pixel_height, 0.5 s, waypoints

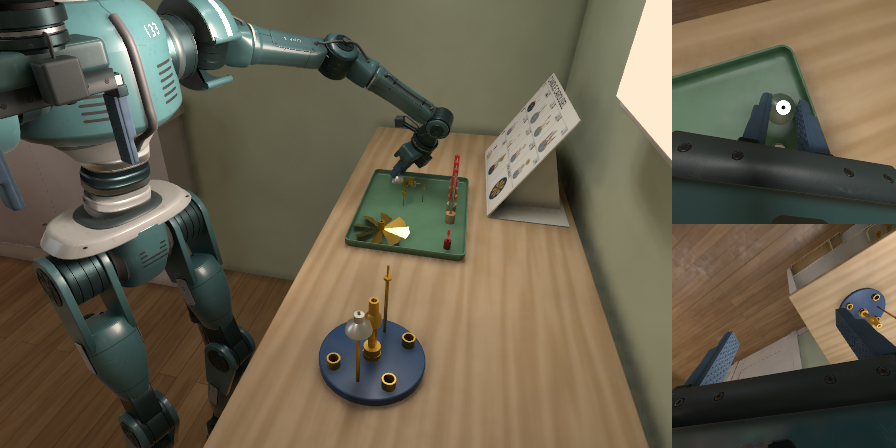R -265 194 415, 0 100 0, 56 0 83, 110. L 172 561 1181, -39 82 42, 72 -1 69, 28. Base. Camera 598, -1 53 85, 100 1 0

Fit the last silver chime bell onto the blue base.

R073170404 L397170036499501500472 B500500500
